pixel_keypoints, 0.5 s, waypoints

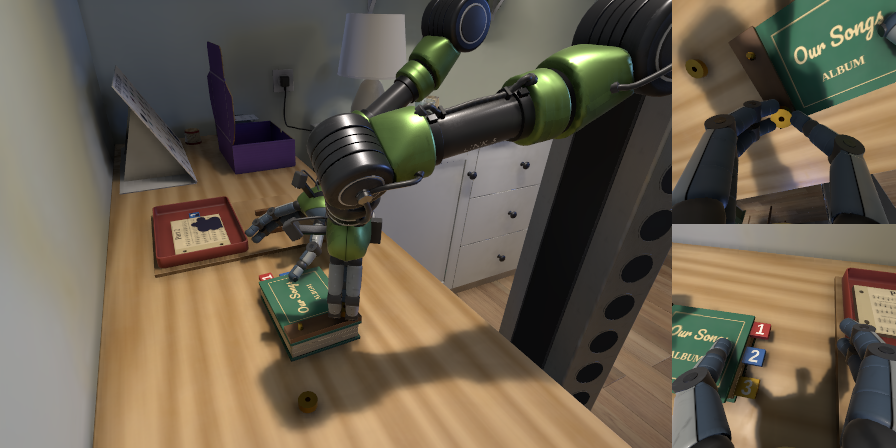R -107 48 691, -69 71 -16, -61 -46 64, 120, tips 0 -69 146, 12 68 147, -12 68 147. L 13 113 559, -4 91 40, 10 -40 91, 12, tips 0 15 144, 12 -14 146, -12 -15 145. Base. Camera 423, 2 -88 -47

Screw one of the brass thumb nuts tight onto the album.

R488475503458575519423518501t500504501i500500500m500500500 L519509483516619475502620518t500483492i500513495m500512496 B500500500
